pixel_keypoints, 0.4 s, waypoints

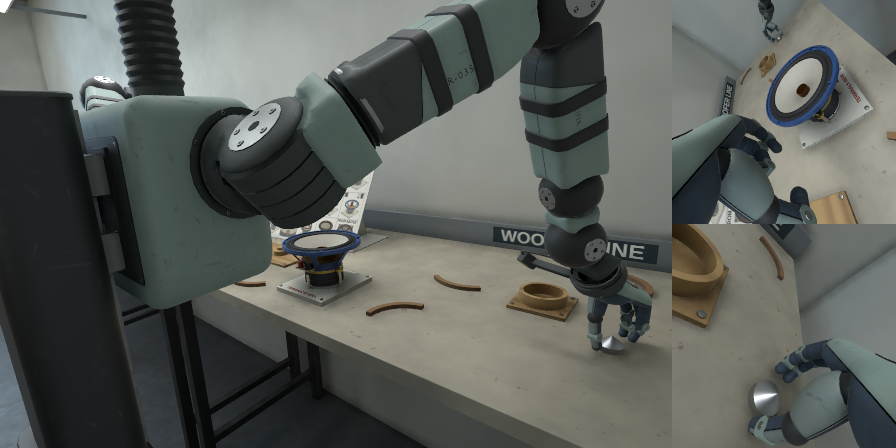R 419 172 580, 11 96 25, 95 -17 25, 48, tips 12 9 104, 20 70 105, 5 70 105, -8 34 56. L -175 -40 986, 8 97 24, -92 -3 39, 27, tips 13 -12 91, 13 -66 92, 5 -37 62, -9 -34 55. Base. Camera 351, -7 -97 -23

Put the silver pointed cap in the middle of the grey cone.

R779565503754684502792665504t500500500i500500500m499500500r500500500 L426405500423475501440475498t500500500i500500500m500500500r500500500 B500500500
